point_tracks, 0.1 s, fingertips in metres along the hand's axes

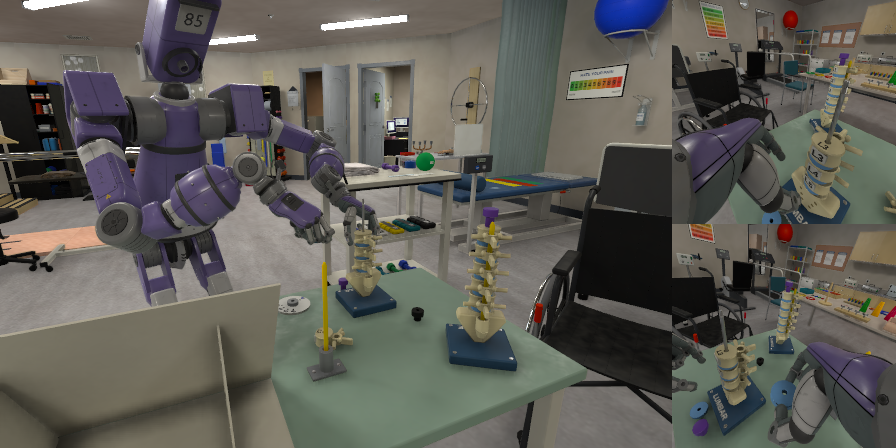R -46 42 840, 25 79 56, 80 15 -58, 20, tips 17 22 106, 17 70 108, 6 44 67, -10 41 60. L 72 46 985, -1 95 -32, -100 1 5, 31, tips 15 -15 124, 15 -79 125, 6 -43 74, -10 -40 66. Base. Camera 473, -2 -96 -28
0: (299.8, 198.4, 0.773)
1: (308.8, 239.6, 0.851)
2: (321.9, 242.7, 0.828)
3 thumb: (0.017, 0.022, 0.106)
4 index: (0.017, 0.070, 0.108)
5 middle: (0.006, 0.044, 0.067)
6 ring: (-0.010, 0.041, 0.060)
10: (360.6, 199.2, 1.024)
11: (352.0, 239.8, 0.986)
12: (370.7, 239.7, 0.984)
13 thumb: (0.015, -0.015, 0.124)
14 index: (0.015, -0.079, 0.125)
15 middle: (0.006, -0.043, 0.074)
16 ring: (-0.010, -0.040, 0.066)
base: (0.000, 0.000, 0.000)

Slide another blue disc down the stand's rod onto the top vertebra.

0: (314.7, 180.1, 0.786)
1: (321.1, 222.1, 0.865)
2: (334.3, 224.2, 0.846)
3 thumb: (0.017, 0.024, 0.106)
4 index: (0.017, 0.067, 0.107)
10: (360.5, 199.1, 1.024)
11: (351.9, 239.7, 0.986)
12: (370.8, 239.6, 0.984)
13 thumb: (0.014, -0.015, 0.124)
15 middle: (0.006, -0.044, 0.073)
16 ring: (-0.010, -0.040, 0.065)
